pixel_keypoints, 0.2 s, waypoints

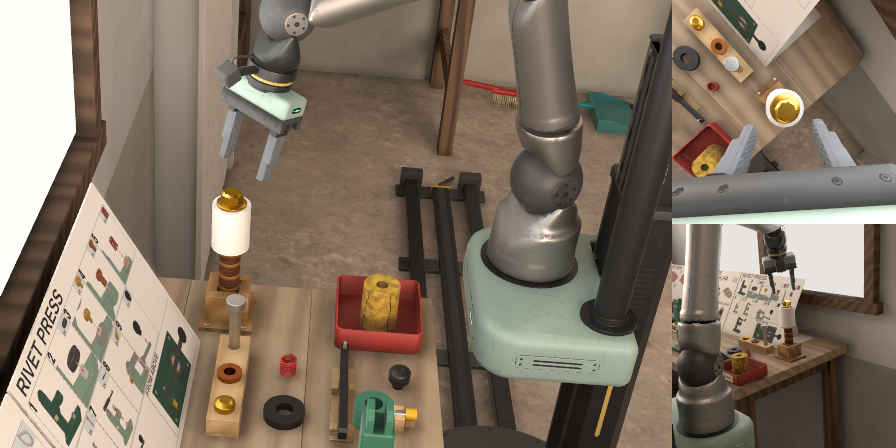R -127 -90 1586, -29 84 45, -77 -48 41, 60. Camera 1064, 8 -84 -54

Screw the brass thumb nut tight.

R454279504439412499399367497
